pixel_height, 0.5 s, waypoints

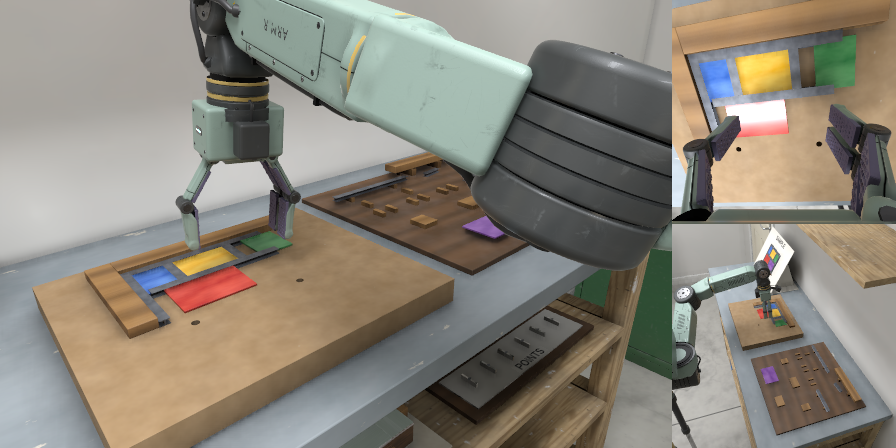R -120 224 523, -11 99 2, 85 8 52, 94. Base. Camera 313, -1 39 92, 100 3 0

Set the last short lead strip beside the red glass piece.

R339183092508555528500 B500500500
